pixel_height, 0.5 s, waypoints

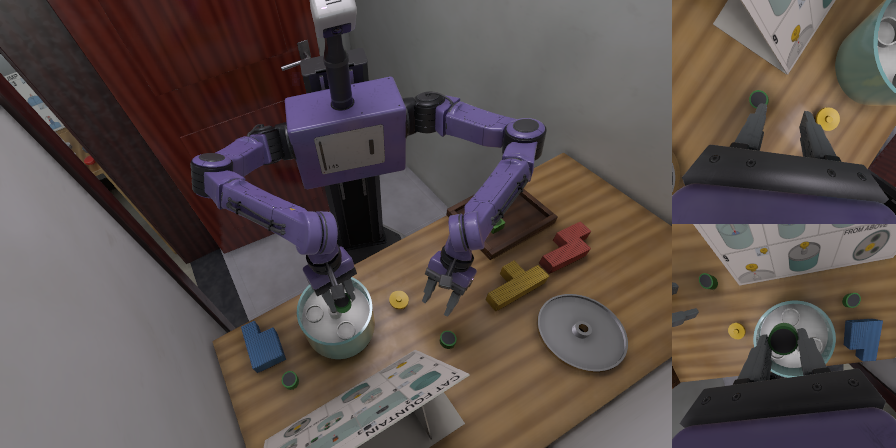R -96 761 372, 10 98 -17, -87 0 -49, 38. L 128 860 393, -26 91 -33, -78 0 63, 48. Base. Camera 983, -11 79 60, 99 14 0

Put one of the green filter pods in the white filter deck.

R342318141500501500494 L437302124
